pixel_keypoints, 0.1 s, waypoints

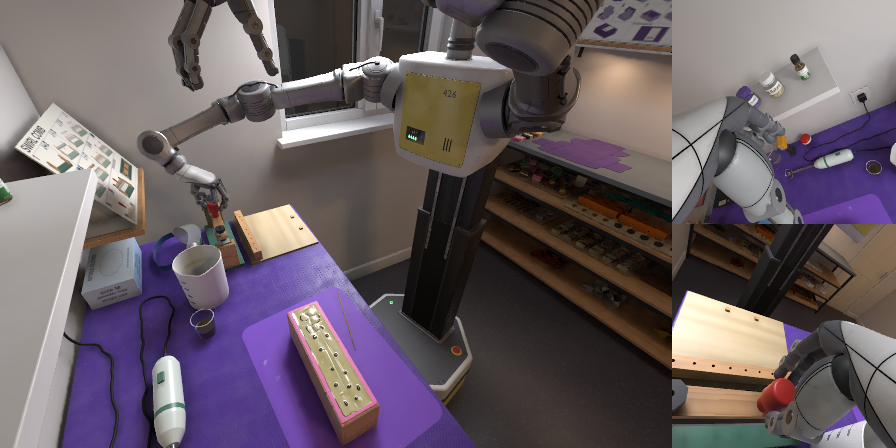R -387 -58 987, 1 82 58, 100 -1 0, 37, tips 14 24 134, 25 77 136, 6 77 135, -11 43 71. L -149 -219 450, 1 82 58, 74 -39 54, 104, tips 9 10 133, 25 -112 135, 6 -113 135, -11 -113 131. Base. Camera 687, -1 -82 -58

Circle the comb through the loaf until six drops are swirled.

R367419501369473492385468510t499500500i500500500m500499500r500500500 L376124499 B500500500
